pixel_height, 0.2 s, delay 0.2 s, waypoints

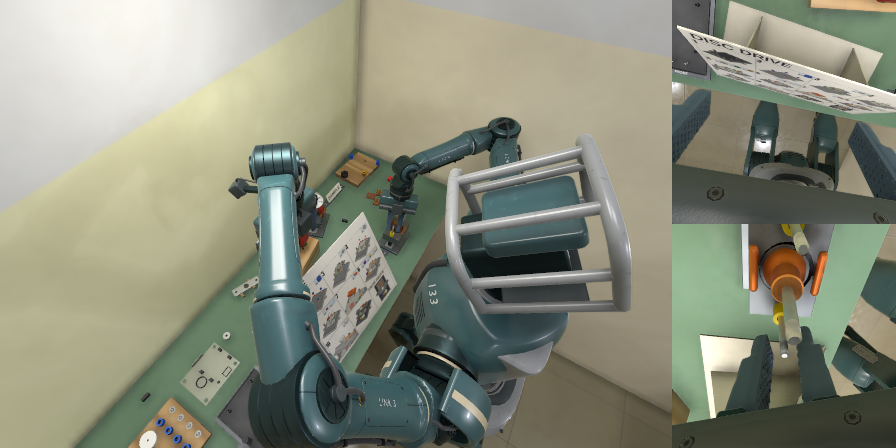R 174 836 616, -7 96 -27, 97 0 -24, 20. L -92 526 345, 0 100 0, 55 0 84, 110. Base. Camera 958, -1 80 60, 100 1 0

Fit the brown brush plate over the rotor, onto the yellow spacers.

R393223135500501500540 B500500500
